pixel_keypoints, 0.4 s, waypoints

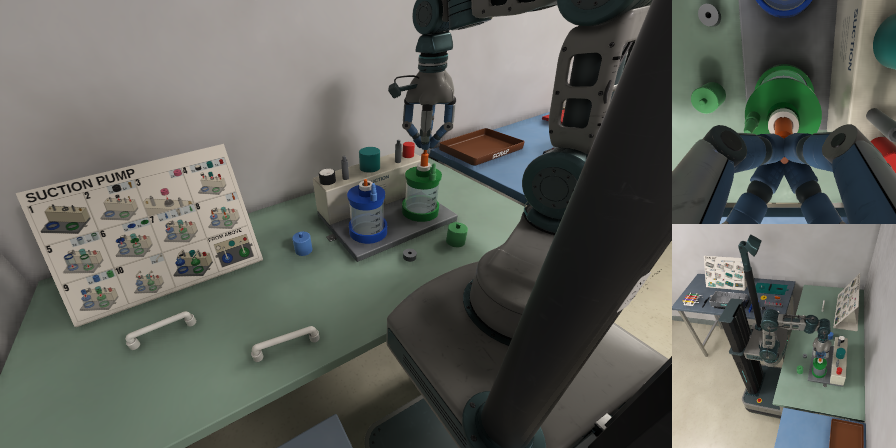R 219 -202 763, 9 80 59, 32 -58 75, 3, tips 0 -10 157, 11 0 157, 0 11 158, -11 0 157. Base. Camera 534, -9 -80 -59

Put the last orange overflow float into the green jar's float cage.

R591324533587400534588395526t500508496i489500494m500488493r513500493 B500500500
